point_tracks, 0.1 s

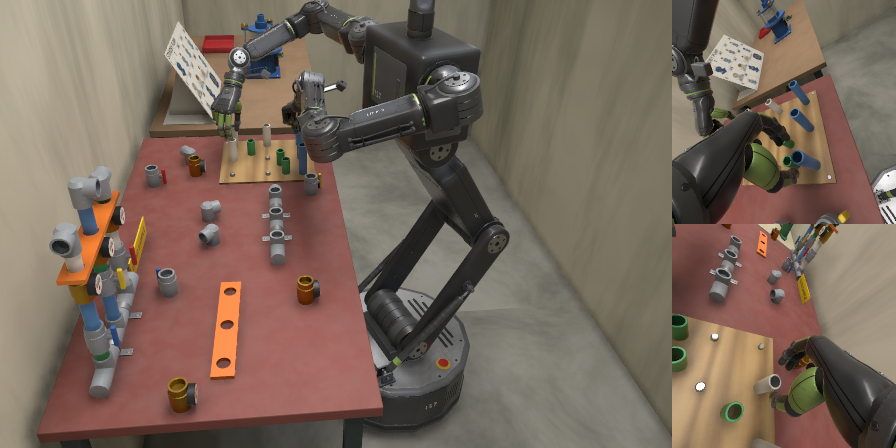R -328 -293 1835, -2 82 57, -33 53 -78, 42, tips 15 18 124, 24 76 125, 6 75 125, -10 40 66, -22 39 60. L -101 -273 1753, 0 82 58, 45 52 -73, 42, tips 15 -18 124, 24 -76 125, 7 -75 125, -10 -40 66, -22 -39 60. Base. Camera 1702, 2 -82 -57
0: (228.0, 94.5, 1.767)
1: (235.9, 126.5, 1.860)
2: (226.7, 134.5, 1.811)
3: (0.015, 0.018, 0.124)
4: (0.024, 0.076, 0.125)
5: (0.006, 0.075, 0.125)
6: (-0.010, 0.040, 0.066)
7: (-0.022, 0.039, 0.060)
10: (300.3, 95.1, 1.684)
11: (305.7, 136.8, 1.730)
12: (297.3, 128.4, 1.776)
13: (0.015, -0.018, 0.124)
14: (0.024, -0.076, 0.125)
15: (0.007, -0.075, 0.125)
16: (-0.010, -0.040, 0.066)
17: (-0.022, -0.039, 0.060)
base: (0.000, 0.000, 0.000)

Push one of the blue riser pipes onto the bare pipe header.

0: (227.9, 94.4, 1.767)
1: (235.9, 126.4, 1.859)
2: (226.5, 134.4, 1.810)
7: (-0.021, 0.039, 0.060)
10: (301.1, 95.8, 1.690)
11: (306.3, 137.4, 1.735)
12: (298.4, 128.9, 1.782)
15: (0.007, -0.076, 0.125)
17: (-0.021, -0.039, 0.060)
